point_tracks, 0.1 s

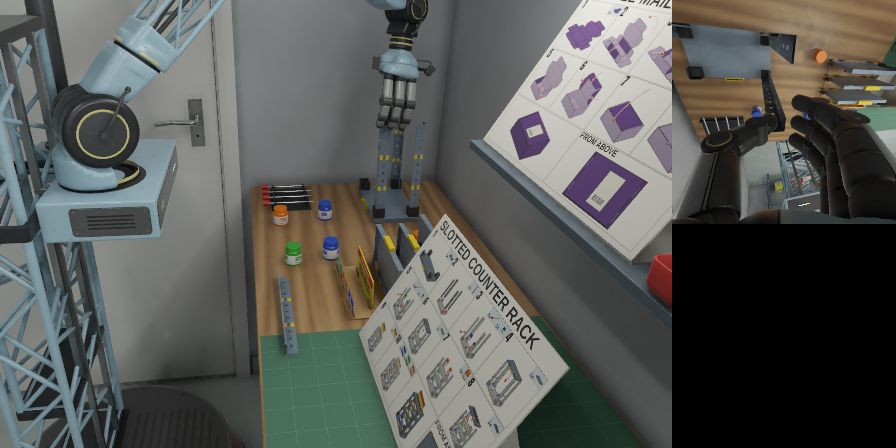R 139 -271 1446, -13 96 23, 19 25 -95, 17, tips 0 -21 176, 30 18 178, 0 19 178, -30 18 178. Base. Camera 1509, 3 -89 -45
0: (395.6, 71.5, 1.419)
1: (386.5, 118.3, 1.464)
2: (390.5, 119.4, 1.429)
3: (0.000, -0.021, 0.176)
4: (0.030, 0.018, 0.178)
5: (0.000, 0.019, 0.178)
6: (-0.030, 0.018, 0.178)
base: (0.000, 0.000, 0.000)

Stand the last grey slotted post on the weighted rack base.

0: (390.4, 64.1, 1.402)
1: (381.4, 111.7, 1.447)
2: (385.3, 112.6, 1.412)
3: (0.000, -0.022, 0.176)
4: (0.030, 0.019, 0.178)
5: (0.000, 0.020, 0.179)
